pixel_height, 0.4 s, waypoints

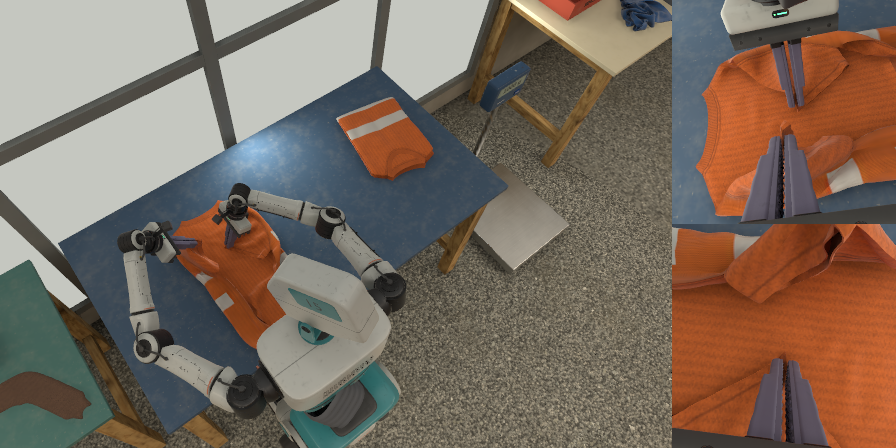R -334 1646 845, -26 95 -18, -62 -2 79, 5. L -435 1538 787, 43 81 40, 61 7 -79, 3. Base. Camera 1684, 2 87 49, 100 -3 0

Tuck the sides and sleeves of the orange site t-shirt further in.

R225241048500500500502 L191242147500500500497 B500500500
